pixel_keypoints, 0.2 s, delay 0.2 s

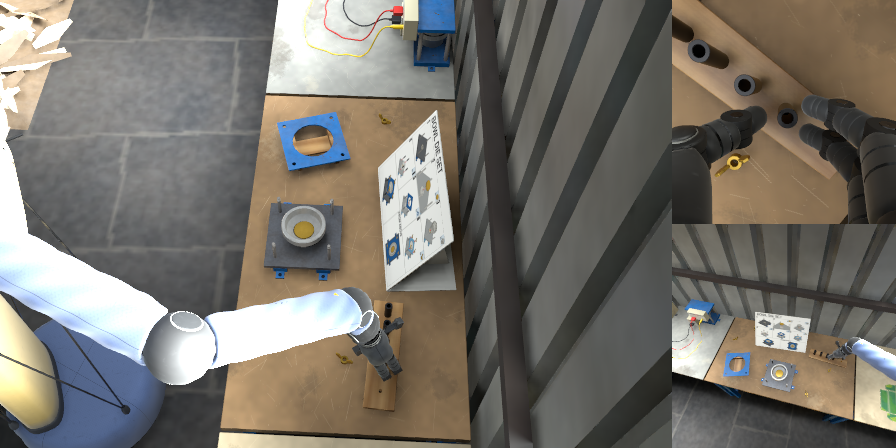R 116 334 1845, 22 43 87, 46 74 -48, 31, tips 0 -28 177, 15 26 178, -15 26 178. Base. Camera 1811, -1 -54 -84

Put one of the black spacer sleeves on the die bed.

R536679506540687506550713506t500500500i500500500m500500500 B500500500
